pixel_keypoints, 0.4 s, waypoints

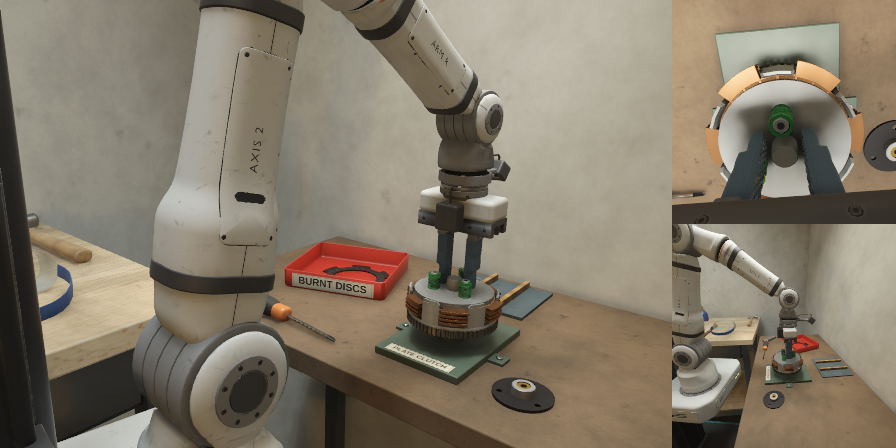R 171 75 807, -2 96 27, 76 19 -63, 28. Camera 384, 2 -96 -26

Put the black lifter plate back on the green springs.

R627422489606543490636554488
